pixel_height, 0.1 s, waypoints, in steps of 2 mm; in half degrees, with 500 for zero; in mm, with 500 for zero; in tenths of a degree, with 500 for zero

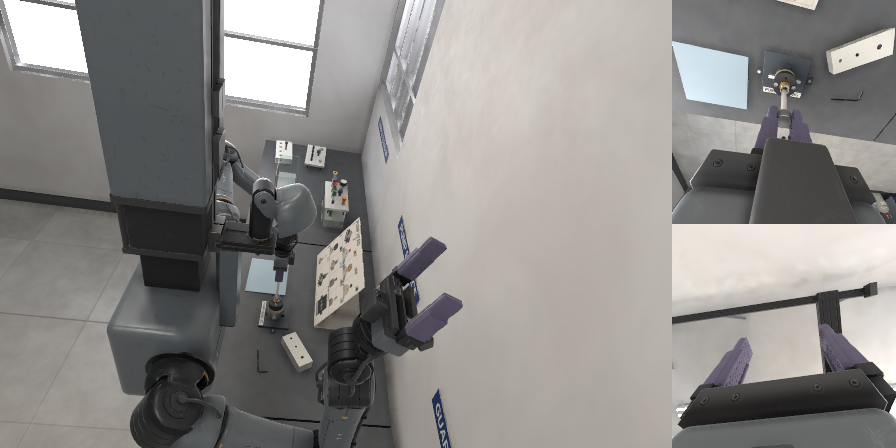R 200 368 390, 38 -92 1, 2 2 100, 94. L -10 1165 1116, 0 100 0, 1 0 -100, 20. Base. Camera 1398, 11 62 78, 99 -17 0

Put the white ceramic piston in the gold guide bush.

R438274514499500500500 L278277111500499500480 B500500500
